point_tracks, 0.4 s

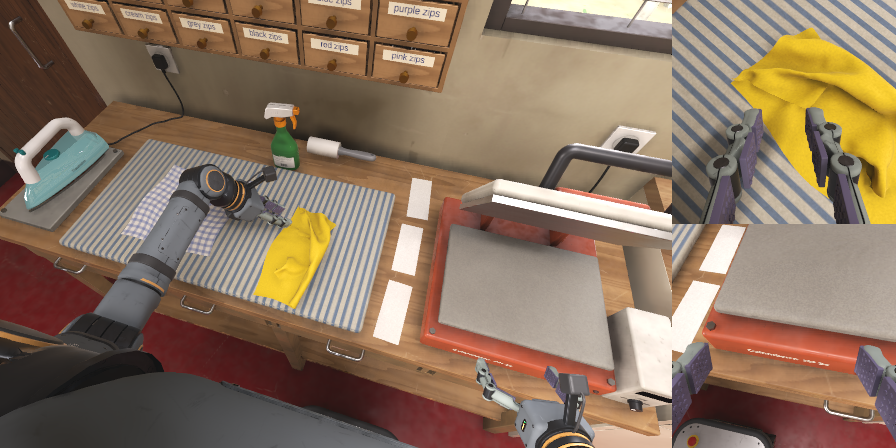R 306 246 582, 5 -31 95, 99 11 -2, 106. L -136 -22 829, 51 24 83, 45 75 -49, 35. Camera 1589, 0 -56 -83
0: (551.4, 427.7, 0.468)
1: (476.0, 361.8, 0.583)
2: (549.6, 370.2, 0.581)
10: (243.9, 199.6, 0.730)
11: (283.7, 222.4, 0.816)
12: (275.5, 206.0, 0.842)

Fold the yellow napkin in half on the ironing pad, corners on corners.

0: (551.4, 427.9, 0.468)
1: (476.0, 361.9, 0.583)
2: (549.7, 370.3, 0.580)
10: (214.3, 243.8, 0.664)
11: (261.8, 263.1, 0.749)
12: (252.6, 243.7, 0.777)
